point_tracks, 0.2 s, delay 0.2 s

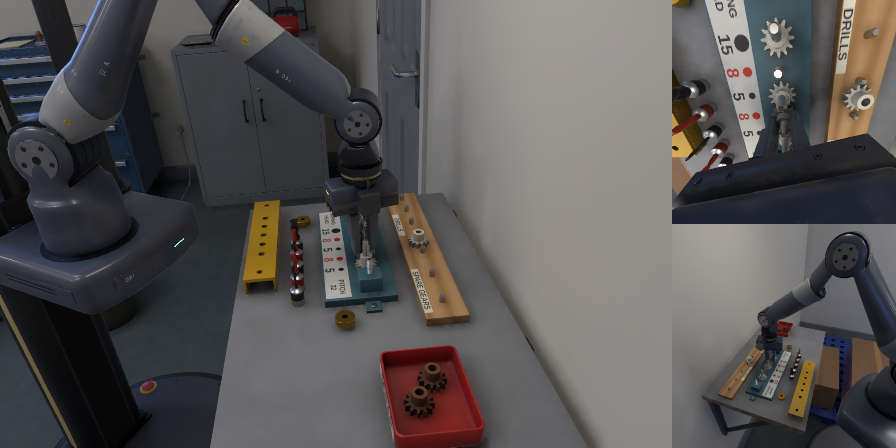R 47 32 857, 6 86 50, 96 -19 22, 18. Base. Camera 502, -7 -86 -50
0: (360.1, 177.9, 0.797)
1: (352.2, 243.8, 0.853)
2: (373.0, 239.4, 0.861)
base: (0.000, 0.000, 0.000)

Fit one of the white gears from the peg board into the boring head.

0: (360.2, 181.0, 0.800)
1: (357.2, 245.4, 0.857)
2: (368.3, 243.0, 0.862)
